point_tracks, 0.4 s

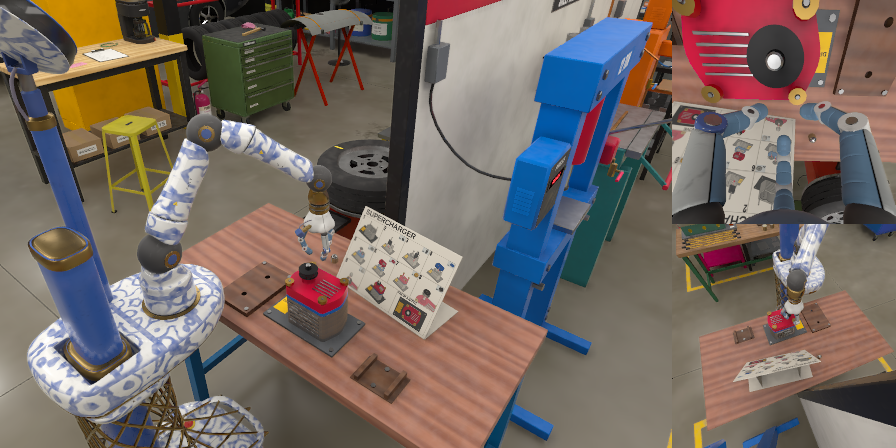R -51 84 1492, -1 84 54, -39 -50 77, 43, tips 0 -30 146, 25 15 146, -25 14 146. Base. Camera 1124, 0 -83 -55
0: (318.2, 217.3, 1.426)
1: (322.3, 255.9, 1.468)
2: (314.8, 244.8, 1.516)
3: (0.000, -0.030, 0.146)
4: (0.025, 0.015, 0.146)
5: (-0.025, 0.014, 0.146)
base: (0.000, 0.000, 0.000)

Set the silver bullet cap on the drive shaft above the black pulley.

0: (329.5, 211.2, 1.519)
1: (332.0, 246.1, 1.568)
2: (327.2, 238.6, 1.603)
3: (0.000, -0.024, 0.144)
4: (0.019, 0.011, 0.145)
5: (-0.019, 0.011, 0.144)
